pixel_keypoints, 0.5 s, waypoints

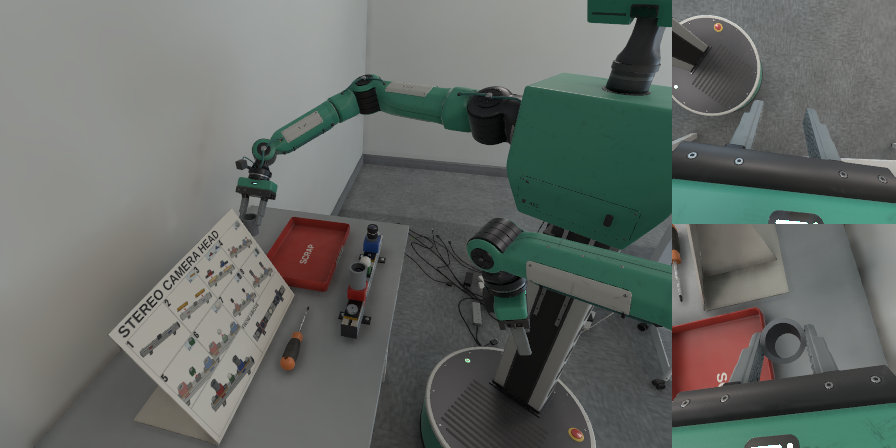R -254 -12 1128, -18 98 -10, -96 -15 25, 44. L 347 210 706, 40 84 37, -34 51 -79, 45. Base. Camera 744, -1 -84 -54

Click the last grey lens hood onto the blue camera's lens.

R422435500422495501405491499 L669592501684687501683648501 B435606447
